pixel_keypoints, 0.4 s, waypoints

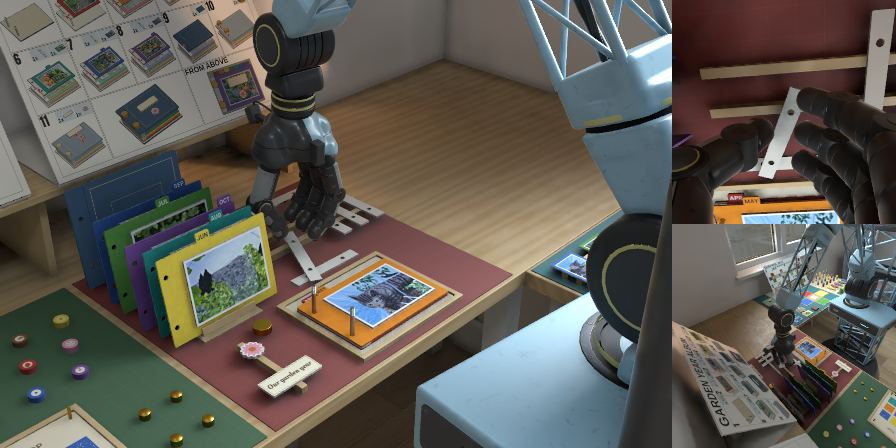R -64 -5 1382, -3 85 53, 79 -30 53, 16, tips 0 -21 176, 30 18 178, 0 19 178, -30 19 178. Camera 747, 0 -86 -50

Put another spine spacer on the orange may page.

R468393491450502497476496493t500499500i500500500m500500500r500500500
